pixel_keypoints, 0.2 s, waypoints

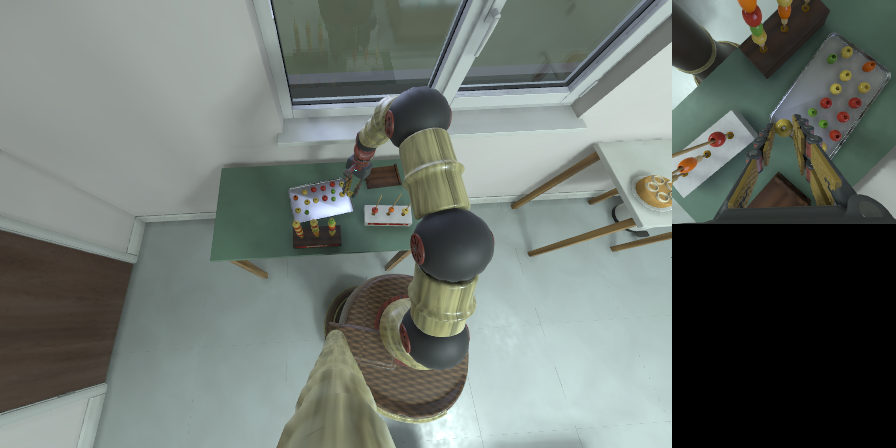R 64 -146 1062, -17 53 83, -79 -58 21, 28. Base. Camera 1083, 0 -36 -93

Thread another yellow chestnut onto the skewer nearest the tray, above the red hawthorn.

R522409455520444460512439456 B500500500
